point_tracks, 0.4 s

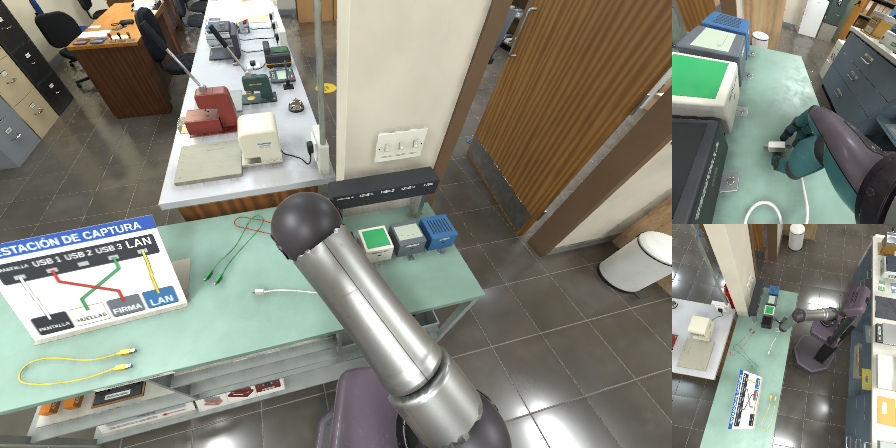R 92 202 895, 6 32 94, 99 13 -11, 15, tips 15 26 125, 15 67 126, 7 43 74, -10 40 66, -22 39 60. Base. Camera 1684, 0 -64 -77
0: (364.6, 279.9, 0.782)
1: (357.8, 283.6, 0.897)
2: (368.4, 285.2, 0.893)
3: (0.015, 0.026, 0.125)
4: (0.015, 0.067, 0.126)
5: (0.007, 0.043, 0.074)
6: (-0.010, 0.040, 0.066)
7: (-0.022, 0.039, 0.060)
base: (0.000, 0.000, 0.000)

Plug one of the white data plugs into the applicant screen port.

0: (365.6, 275.7, 0.785)
1: (358.0, 283.7, 0.895)
2: (368.4, 284.5, 0.893)
3: (0.015, 0.027, 0.125)
5: (0.006, 0.044, 0.073)
7: (-0.021, 0.039, 0.060)
